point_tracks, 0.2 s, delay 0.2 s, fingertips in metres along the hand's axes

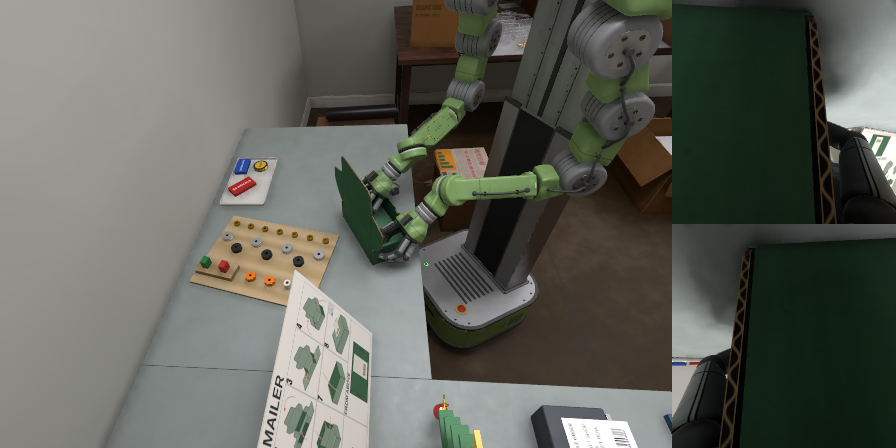R 58 -49 1160, -67 68 30, 37 65 -66, 15, tips 18 -19 144, 18 13 142, -18 4 143, -18 -17 144. L 132 83 1027, -68 68 28, 40 66 -64, 12, tips 19 15 143, 18 -13 142, -18 -9 144, -18 12 144. Base. Camera 852, -8 -68 -73
0: (379.8, 180.8, 1.124)
1: (351.0, 204.2, 1.172)
2: (355.4, 211.2, 1.149)
3 thumb: (0.018, -0.019, 0.144)
4 index: (0.018, 0.013, 0.142)
5 middle: (-0.018, 0.004, 0.143)
6 ring: (-0.018, -0.017, 0.144)
10: (412.9, 223.5, 0.993)
11: (384.4, 256.6, 1.017)
12: (379.0, 248.6, 1.037)
13 thumb: (0.019, 0.015, 0.143)
14 index: (0.018, -0.013, 0.142)
15 middle: (-0.018, -0.009, 0.144)
16 ring: (-0.018, 0.012, 0.144)
base: (0.000, 0.000, 0.000)

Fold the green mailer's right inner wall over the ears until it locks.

0: (380.0, 180.9, 1.125)
1: (350.9, 203.9, 1.174)
2: (355.7, 211.4, 1.148)
3 thumb: (0.018, -0.021, 0.144)
4 index: (0.018, 0.015, 0.142)
5 middle: (-0.018, 0.005, 0.143)
6 ring: (-0.018, -0.020, 0.144)
10: (413.4, 223.9, 0.995)
11: (387.0, 260.1, 1.009)
12: (377.3, 245.9, 1.046)
13 thumb: (0.019, 0.028, 0.146)
14 index: (0.018, -0.028, 0.146)
15 middle: (-0.018, -0.028, 0.146)
16 ring: (-0.018, 0.028, 0.146)
